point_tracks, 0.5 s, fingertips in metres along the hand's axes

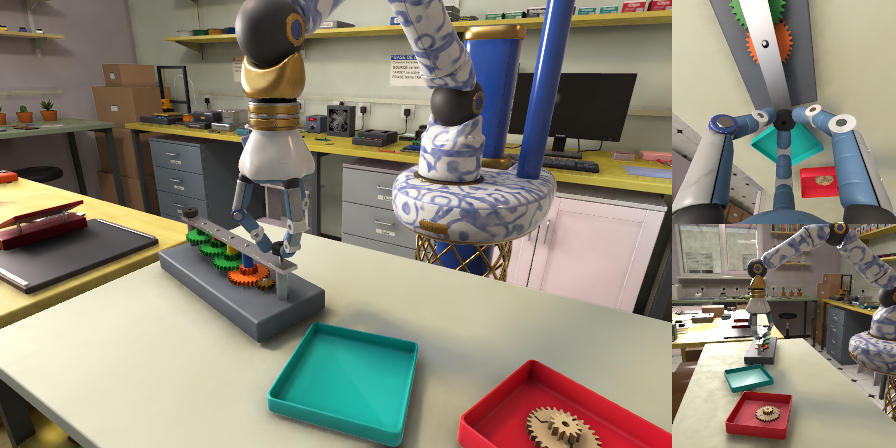R -73 25 515, -1 93 36, 100 -1 4, 21, tips 0 -18 146, 17 9 145, -15 9 146. Camera 327, 1 -93 -36
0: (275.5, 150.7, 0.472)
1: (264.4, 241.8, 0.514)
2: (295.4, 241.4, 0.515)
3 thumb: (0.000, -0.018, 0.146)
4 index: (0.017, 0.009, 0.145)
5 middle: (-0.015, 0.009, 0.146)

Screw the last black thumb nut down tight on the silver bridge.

0: (275.6, 155.9, 0.474)
1: (270.1, 246.1, 0.517)
2: (289.9, 245.8, 0.518)
3 thumb: (0.000, -0.009, 0.141)
4 index: (0.006, 0.004, 0.140)
5 middle: (-0.003, 0.001, 0.139)
